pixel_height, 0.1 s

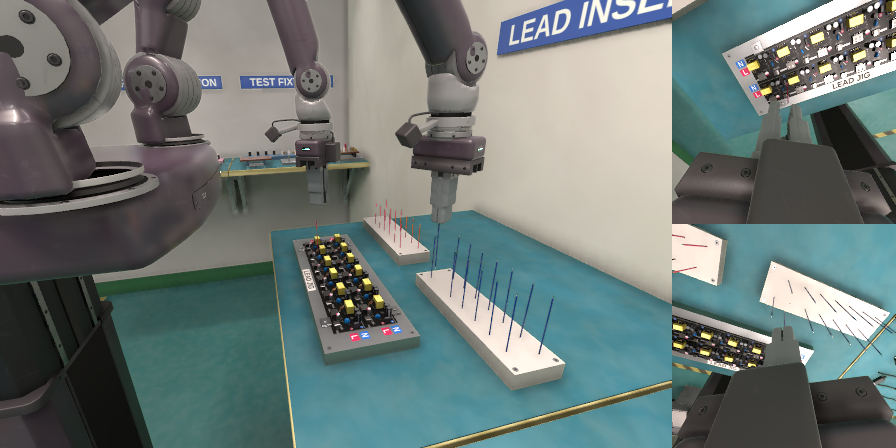R 168 170 494, 0 100 1, 71 0 -70, 0. L -41 182 648, 0 100 0, -33 1 -95, 12. Base. Camera 326, -1 35 94, 100 2 0

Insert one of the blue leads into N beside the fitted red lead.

R416202167500500501499 L328189154500500501500
